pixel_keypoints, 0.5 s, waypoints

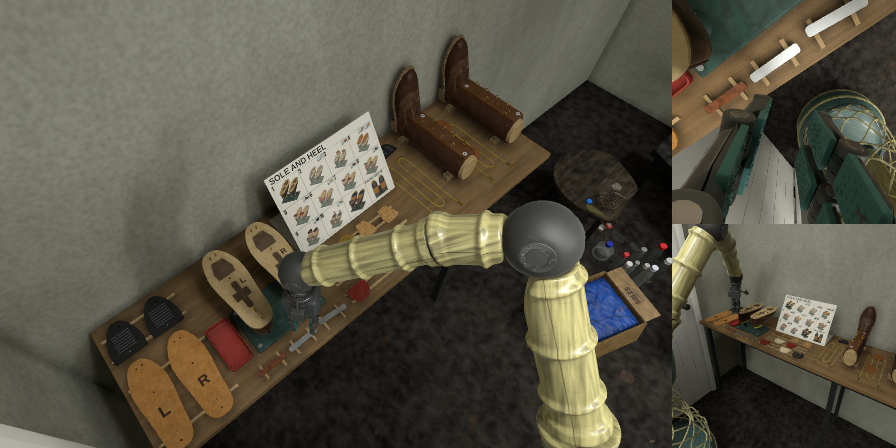R -78 243 1133, 1 62 79, 98 15 -12, 32. Base. Camera 1299, -3 -54 -84

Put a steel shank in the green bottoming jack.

R466634617458654612470673601
